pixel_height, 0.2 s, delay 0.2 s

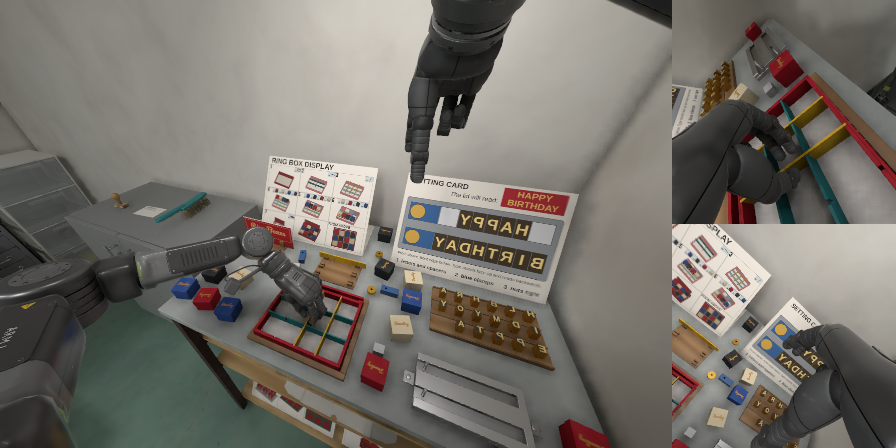R 108 104 304, 0 100 0, 25 0 97, 96, tips 15 -12 123, 24 105 124, 6 106 125, -10 40 66, -21 39 59. L -77 507 326, 13 99 -3, -89 13 44, 14, tips 15 -32 124, 24 -61 125, 6 -61 125, -10 -40 63, -22 -39 57. Base. Head 15 31. Camera 543, -1 58 82, 100 2 0

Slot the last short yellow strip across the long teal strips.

R416156439t500500500i499500500m500500500r500499501l500500500 L313290091499491501501t500500500i500500500m500500500r500500503l500500502
